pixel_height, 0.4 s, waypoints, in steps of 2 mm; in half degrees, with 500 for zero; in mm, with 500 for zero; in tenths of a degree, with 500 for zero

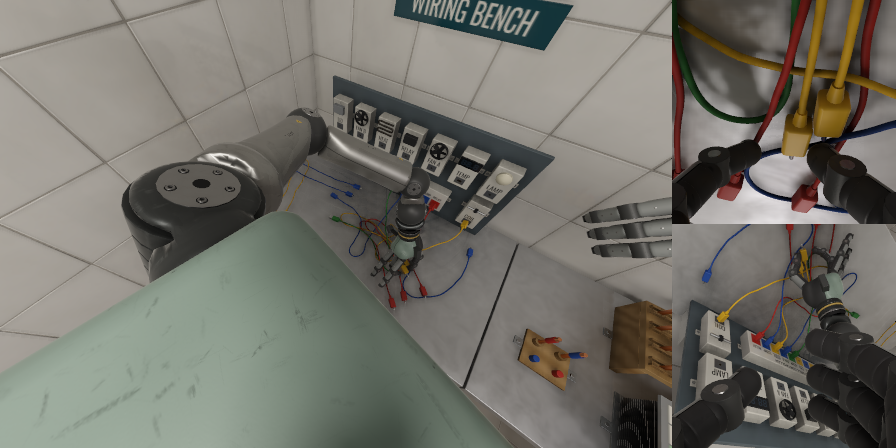R 391 272 161, -25 89 37, -96 -18 -20, 27, tips 0 -23 145, 23 21 146, 0 21 146, -23 21 146. L 223 695 269, 11 93 -34, 92 3 38, 27, tips 0 23 145, 23 -103 129, 0 -22 147, -23 -101 131. Base. Camera 1570, 0 84 54, 100 0 0

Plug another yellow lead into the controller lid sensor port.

R613231649500500500499t500500500i500500500m500500500r500500500 L399270438500500500501t500500500i500500499m500500500r500497497 B500500500
